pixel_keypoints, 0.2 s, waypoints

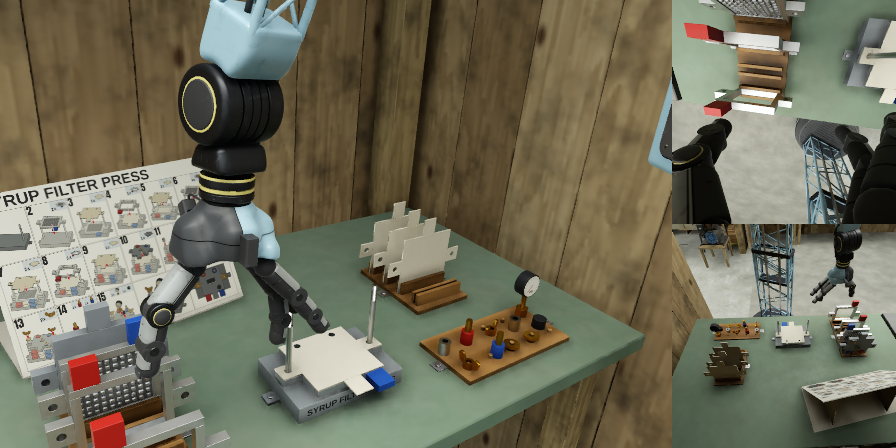R -138 140 677, -11 95 29, 80 -9 59, 141, tips 0 -83 176, 30 124 157, 0 81 178, -30 124 157. Base. Camera 1481, 6 -91 -40

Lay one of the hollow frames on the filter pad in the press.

R307575400236757429387683426t500499500i500499500m500500500r500500500 B500500500
